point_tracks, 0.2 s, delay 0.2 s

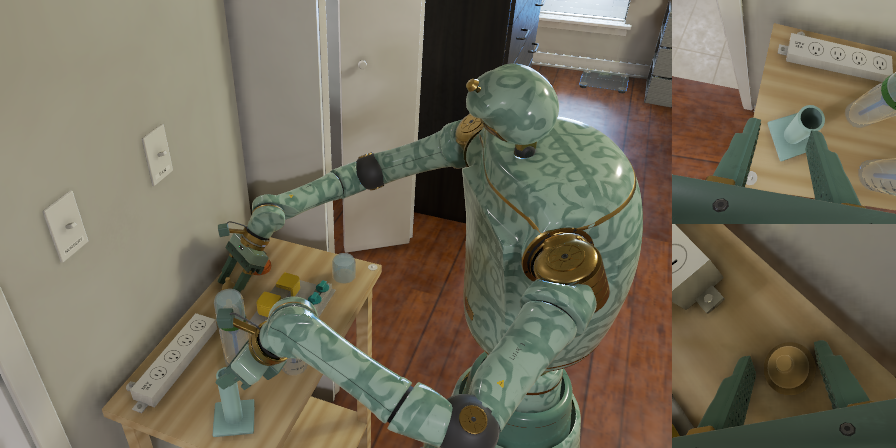R -261 152 1579, -48 85 21, -56 -49 67, 54. L -181 256 1123, -56 48 68, 42 -54 73, 42. Base. Camera 1066, -3 -81 -59
0: (250.5, 243.6, 1.554)
1: (235.0, 293.4, 1.554)
2: (221.4, 276.9, 1.604)
10: (264.4, 346.3, 1.042)
11: (240.3, 358.0, 1.145)
12: (221.1, 383.2, 1.100)
base: (0.000, 0.000, 0.000)

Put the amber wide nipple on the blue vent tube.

0: (250.5, 243.7, 1.554)
1: (232.6, 290.8, 1.562)
2: (223.1, 279.2, 1.596)
10: (264.6, 346.2, 1.042)
11: (240.4, 357.9, 1.146)
12: (221.3, 383.0, 1.101)
